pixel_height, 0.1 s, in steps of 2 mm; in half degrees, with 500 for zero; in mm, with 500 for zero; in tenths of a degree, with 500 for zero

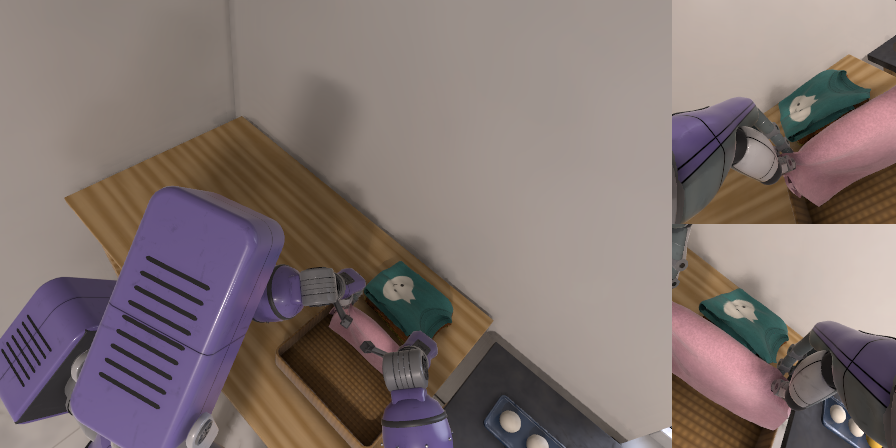R 281 919 365, 3 100 3, 65 -4 76, 0, tips 21 45 121, 24 62 127, 5 58 125, -13 52 122. L 148 918 498, 2 100 3, -68 4 -73, 0, tips 18 -44 122, 21 -59 127, 4 -50 124, -13 -48 122. Base. Camera 1888, 10 77 63, 99 -13 0

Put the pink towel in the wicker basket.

R406358479502500498500t498525487i496475489m500489495r500500500 L348302479502500498500t502471484i499525489m501508496r500500500 B500500500
